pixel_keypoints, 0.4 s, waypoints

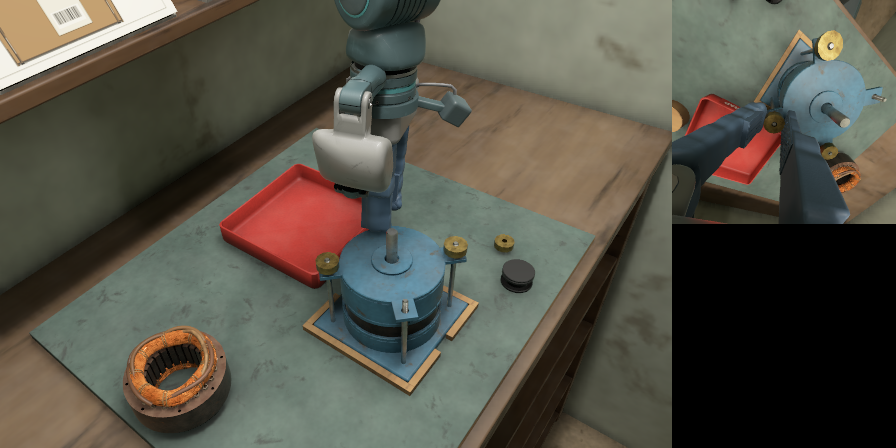R 47 -7 642, 1 82 57, -35 53 -77, 23. Camera 545, -6 -74 -66

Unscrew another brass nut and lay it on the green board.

R540342499544482487556493516
